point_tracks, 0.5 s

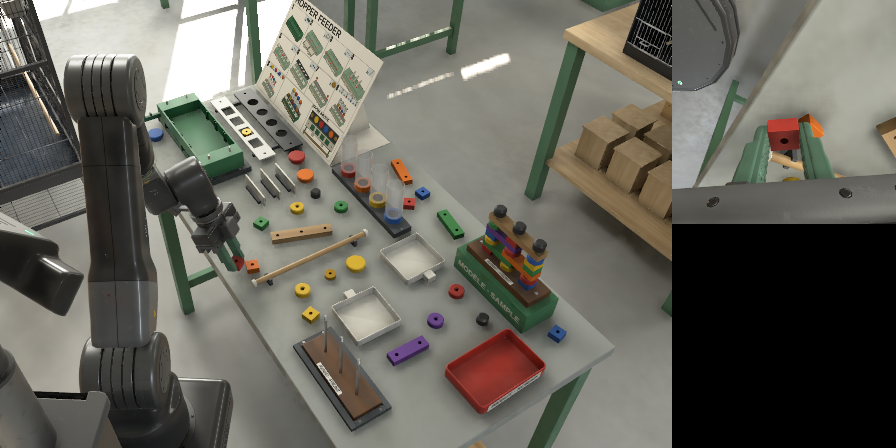R -220 79 1464, 31 75 59, 35 -67 66, 26. Base. Camera 1143, 1 -70 -71
0: (210.4, 217.8, 1.394)
1: (228.8, 266.8, 1.449)
2: (238.3, 251.8, 1.480)
base: (0.000, 0.000, 0.000)

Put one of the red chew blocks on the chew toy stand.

0: (241.4, 222.3, 1.313)
1: (258.6, 272.6, 1.371)
2: (264.8, 266.5, 1.382)
